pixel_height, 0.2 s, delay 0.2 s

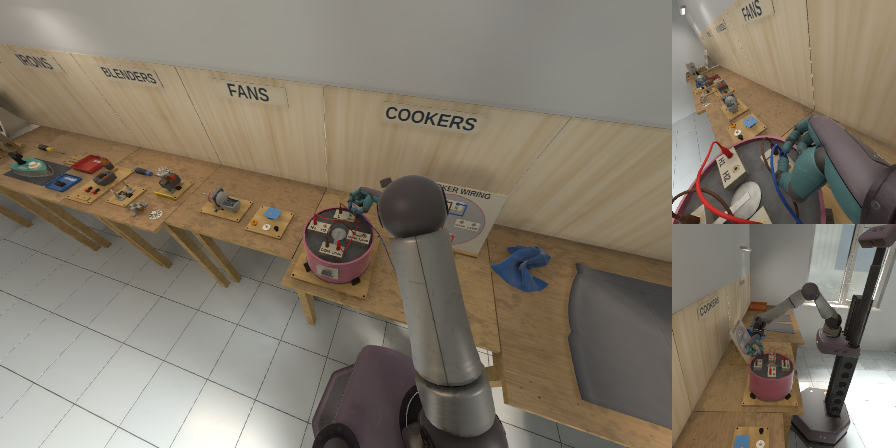R 49 594 536, -72 66 -22, -28 2 96, 1, tips 17 34 106, 18 56 108, 7 45 63, -10 43 56, -22 42 51. Base. Camera 795, 0 78 62, 100 0 0

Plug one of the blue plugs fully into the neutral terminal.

R349210193500500499499t501507497i502493496m500500500r500500500l500500500 B500500500
